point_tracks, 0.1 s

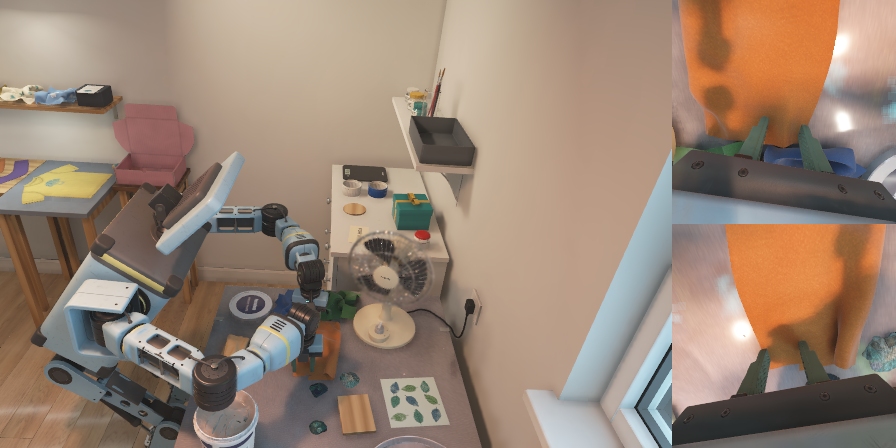R -98 430 1434, -4 82 57, 100 1 7, 41. L -90 330 1599, -6 88 48, -99 -13 11, 42. Base. Camera 1129, 6 -85 -52
0: (302.3, 339.1, 1.366)
1: (292.0, 366.4, 1.432)
2: (312.3, 366.2, 1.436)
10: (309.4, 292.8, 1.542)
11: (299.1, 320.5, 1.603)
12: (317.3, 323.3, 1.596)
base: (0.000, 0.000, 0.000)

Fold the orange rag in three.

0: (302.5, 340.3, 1.367)
1: (292.2, 367.4, 1.434)
2: (312.3, 367.2, 1.438)
10: (309.4, 293.7, 1.545)
11: (299.2, 321.2, 1.605)
12: (316.4, 324.0, 1.599)
